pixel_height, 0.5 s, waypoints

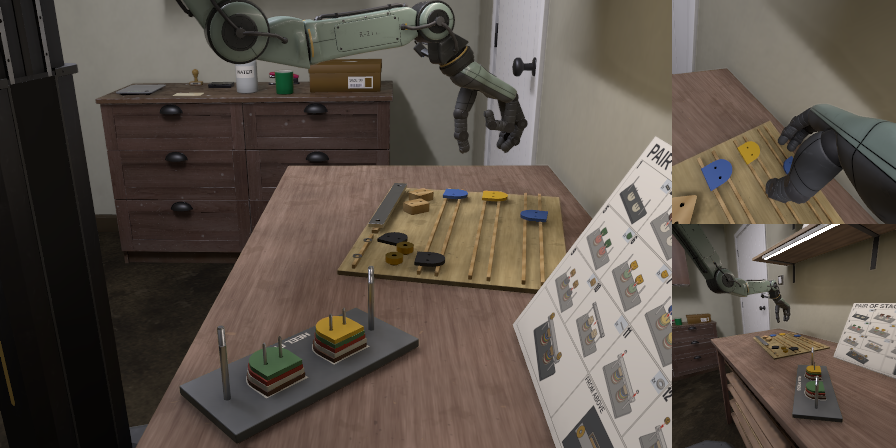R 282 306 1249, 0 100 0, 99 0 15, 60, tips 19 16 149, 31 95 150, 8 95 150, -13 48 79. Base. Camera 452, -1 35 94, 100 2 0

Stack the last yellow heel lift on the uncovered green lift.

R496151116500518499501t500500500i500500500r500500500 B500500500
